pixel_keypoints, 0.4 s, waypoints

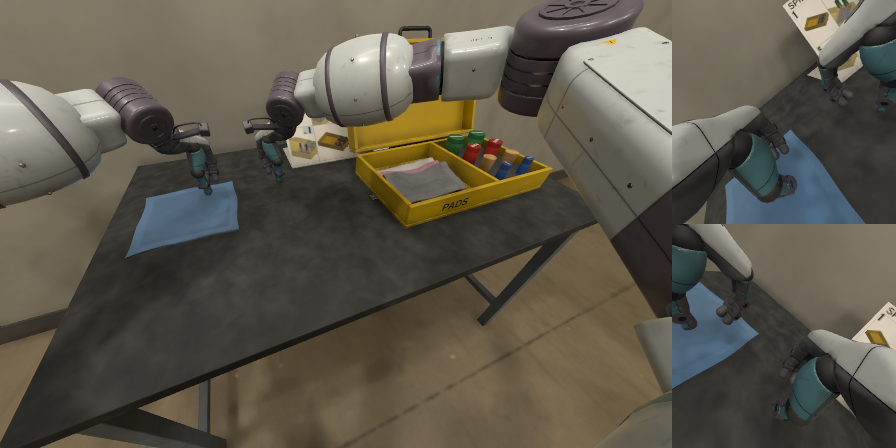R -188 -158 704, 0 74 67, -58 -55 60, 38, tips 21 29 153, 30 87 154, 6 87 154. L -355 -117 644, 0 73 69, 20 67 -71, 39, tips 21 -28 153, 30 -88 155, 6 -88 155. Base. Head -22 42. Camera 432, 0 -74 -67

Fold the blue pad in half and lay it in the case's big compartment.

R431363499441427503434417496t500500500i500499500m500500500 L354374499371444504374429495t500500500i500500500m500500500 B500555500 E500500
